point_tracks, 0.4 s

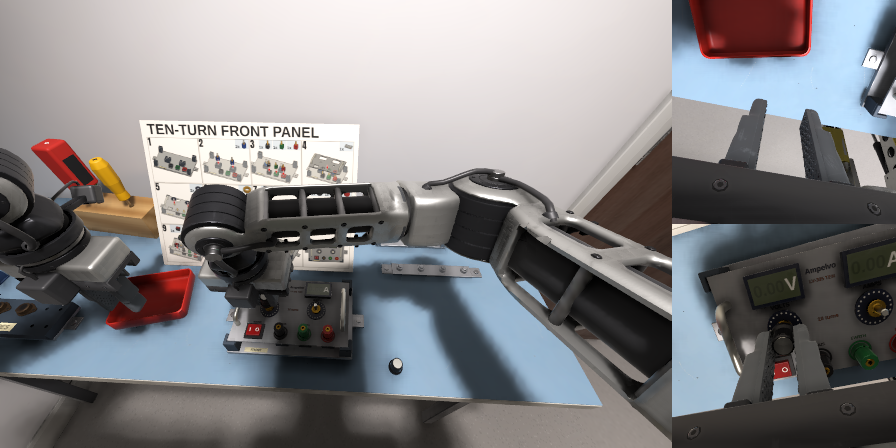R -120 124 431, 1 61 80, 100 5 -4, 17. L -310 112 371, 0 70 72, 100 4 -4, 30. Base. Head 0 46. Camera 476, 0 -70 -72
0: (243.3, 262.3, 0.335)
1: (253.1, 296.1, 0.431)
2: (275.0, 297.4, 0.430)
10: (57.0, 248.5, 0.285)
11: (138.1, 301.2, 0.370)
12: (105.1, 299.3, 0.372)
base: (0.000, 0.000, 0.000)
head: (0.002, 0.798)

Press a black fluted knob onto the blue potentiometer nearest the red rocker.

0: (244.9, 266.2, 0.341)
1: (259.3, 299.0, 0.437)
2: (270.8, 299.7, 0.436)
